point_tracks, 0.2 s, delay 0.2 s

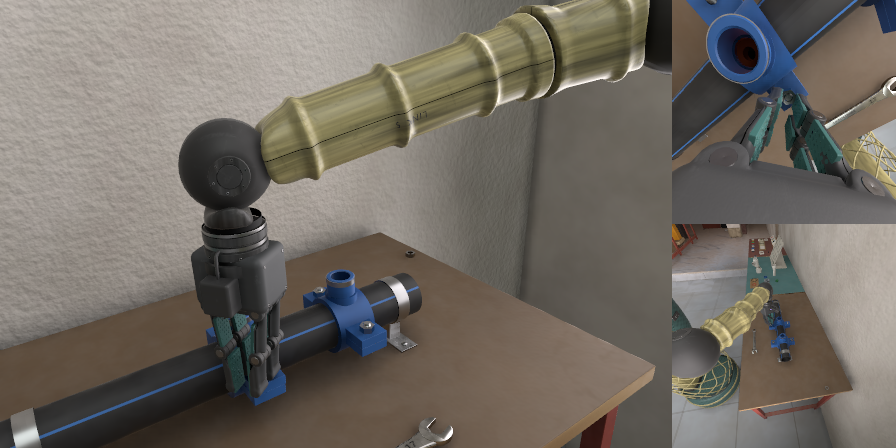R -92 159 572, 5 93 37, 93 9 -35, 16. Camera 453, -4 -93 -37
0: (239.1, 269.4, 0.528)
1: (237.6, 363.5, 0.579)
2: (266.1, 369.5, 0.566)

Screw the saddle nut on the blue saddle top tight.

0: (232.0, 266.9, 0.535)
1: (239.4, 357.0, 0.590)
2: (250.4, 369.8, 0.568)
